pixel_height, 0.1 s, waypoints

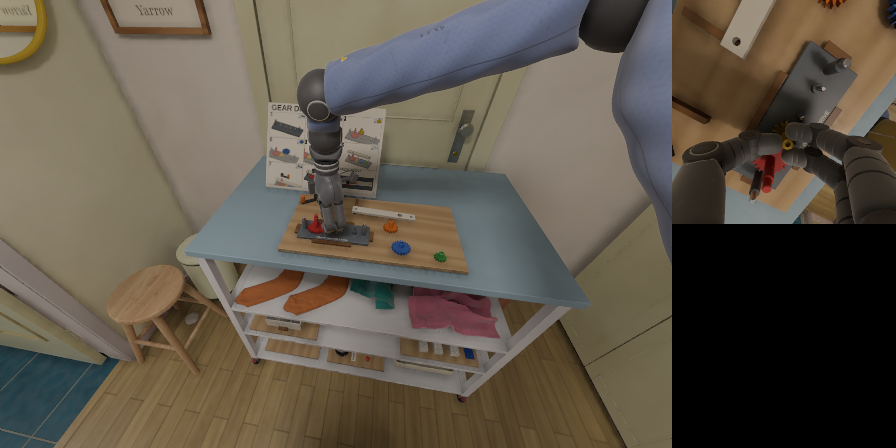R -20 484 542, 2 100 -3, 32 -3 -95, 0, tips 0 -13 158, 15 11 160, -15 8 159. Base. Camera 525, 0 66 75, 100 0 0

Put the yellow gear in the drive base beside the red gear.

R329224044500500500528t500486501i500515500m500516501 B500500500
